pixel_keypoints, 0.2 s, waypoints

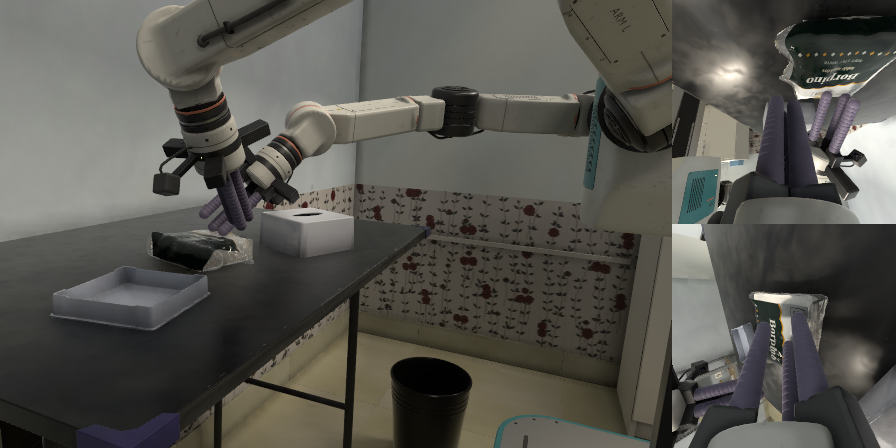R -199 -2 789, -62 70 -34, -28 20 94, 30. L -140 -8 700, 15 77 62, -93 -11 36, 7. Camera 953, 4 -98 -18

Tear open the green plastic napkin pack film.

R428427500380495498378505504 L379384500398490499410492502
